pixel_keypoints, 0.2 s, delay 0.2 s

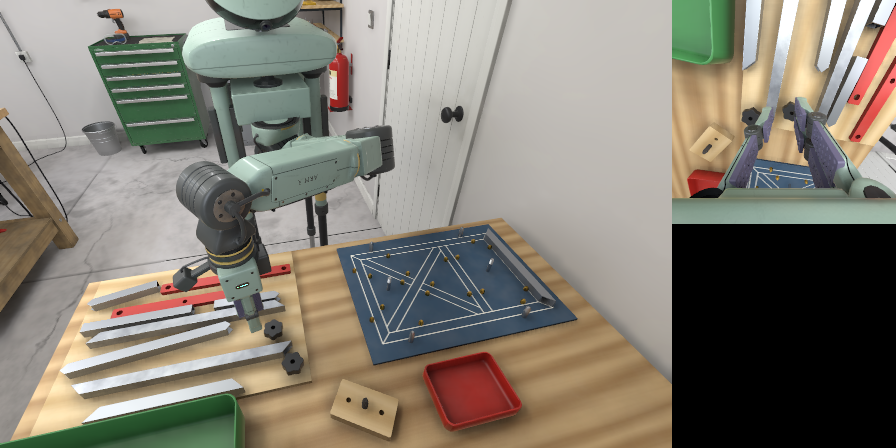R -145 155 548, 2 77 63, -42 -57 71, 27. Base. Camera 1428, -2 -78 -63

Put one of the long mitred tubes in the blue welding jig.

R323590441348681444351643452 B500500500
